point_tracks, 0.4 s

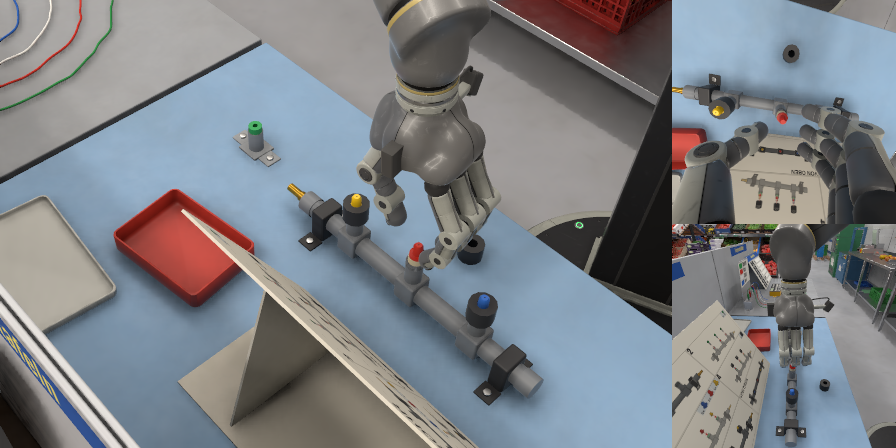R 94 -1 954, 4 69 73, 78 43 -45, 42, tips 0 -34 175, 30 31 178, 0 32 178, -30 31 178. Camera 865, 3 -65 -76
0: (423.6, 140.3, 0.867)
1: (396.9, 210.2, 0.968)
2: (443.2, 234.6, 0.940)
3: (0.000, -0.034, 0.175)
4: (0.030, 0.031, 0.178)
5: (0.000, 0.032, 0.178)
6: (-0.030, 0.031, 0.178)

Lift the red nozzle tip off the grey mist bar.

0: (422.6, 148.7, 0.877)
1: (401.5, 220.1, 0.975)
2: (436.1, 238.3, 0.954)
3: (0.000, -0.025, 0.176)
4: (0.030, 0.021, 0.178)
5: (0.000, 0.021, 0.178)
6: (-0.030, 0.021, 0.178)
